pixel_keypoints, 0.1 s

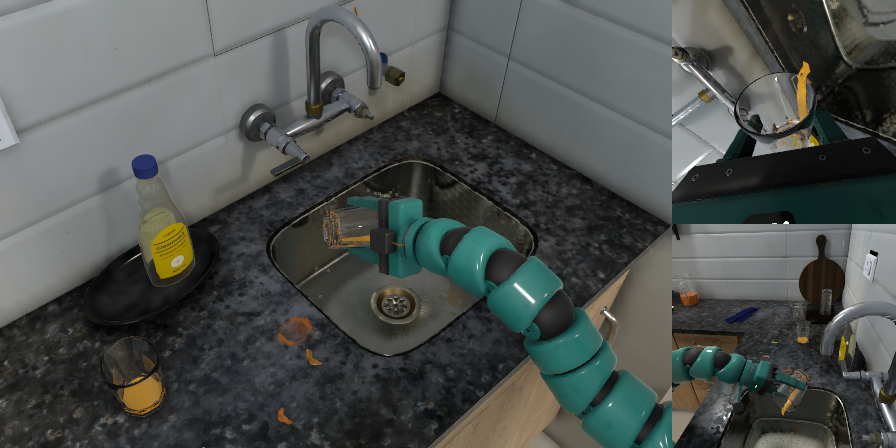R 33 3 1006, -64 -16 75, 3 97 23, 69. Camera 806, 0 -71 -71

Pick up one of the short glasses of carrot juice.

R575520500523464507516538493
